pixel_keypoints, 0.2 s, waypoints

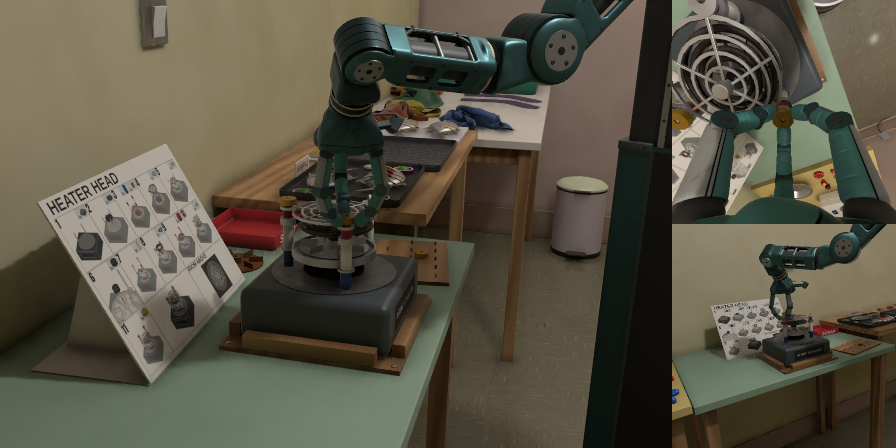R 16 -14 1089, -1 96 30, 21 29 -93, 20, tips 0 -19 152, 16 9 152, -16 9 152. Base. Camera 517, 1 -95 -30

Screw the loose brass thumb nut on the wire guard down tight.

R511358500511479494508487507t500509496i488493494m511494494 B500500500
